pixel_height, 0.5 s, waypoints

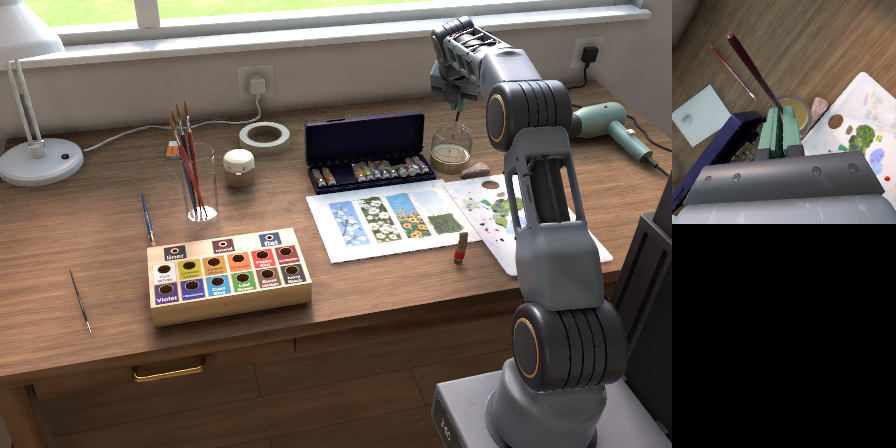R 270 639 1262, 22 86 45, 90 0 -43, 4. Base. Camera 794, 2 61 79, 100 -3 0

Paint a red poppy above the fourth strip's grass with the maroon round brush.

R486101196498500501496 B500500500
